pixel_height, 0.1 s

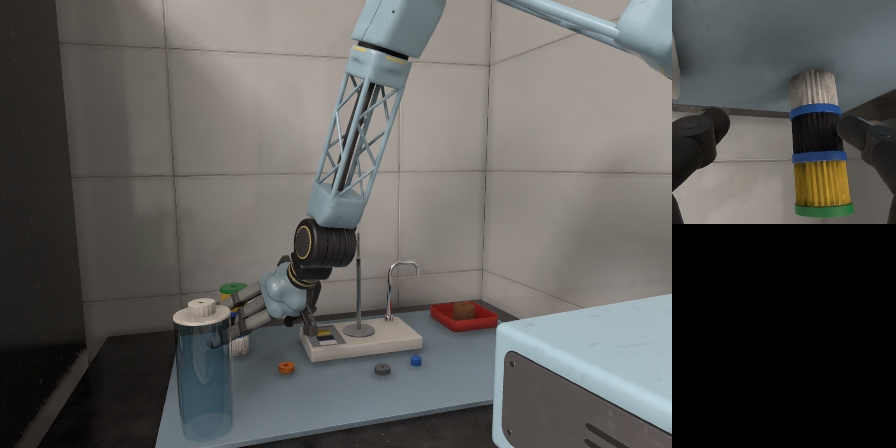R -145 324 882, -45 70 55, -82 -8 -56, 82, tips 0 -54 176, 30 124 157, 0 52 178, -30 122 159. Camera 415, 0 13 99, 100 1 0

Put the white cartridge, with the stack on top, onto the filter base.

R249325082500499501501t500500500i500500500m500500500r500503497
